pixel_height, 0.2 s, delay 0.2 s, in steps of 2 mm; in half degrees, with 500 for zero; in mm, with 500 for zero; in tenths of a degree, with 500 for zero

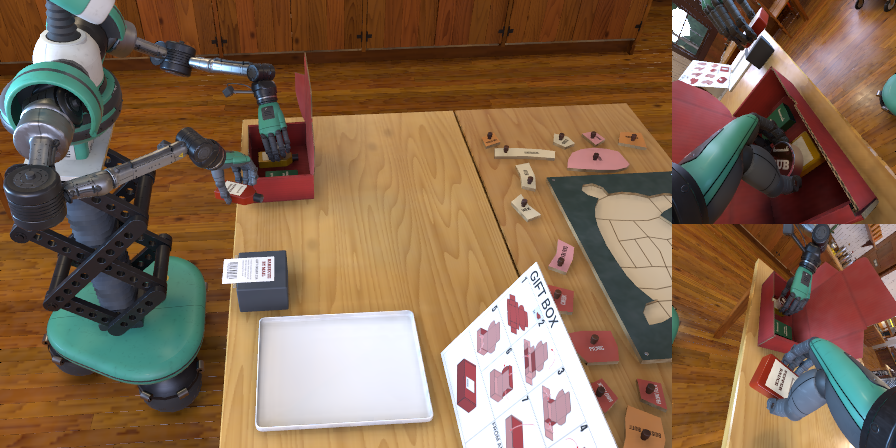R -249 957 1201, 16 98 -7, 36 0 93, 48, tips 16 12 125, 21 74 126, 4 75 126, -12 76 121, -27 71 109. L -184 1048 1492, 17 99 2, -10 0 99, 52, tips 15 -9 125, 20 -75 126, 4 -77 126, -13 -71 121, -27 -72 109. Base. Camera 1892, 0 66 75, 100 1 0

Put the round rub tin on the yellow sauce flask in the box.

R234189467500500500485t500511499i500492499m500495499r500498500l500500500 L273150421500500500516t500507500i500487500m500489500r500485500l500485500 B500500500
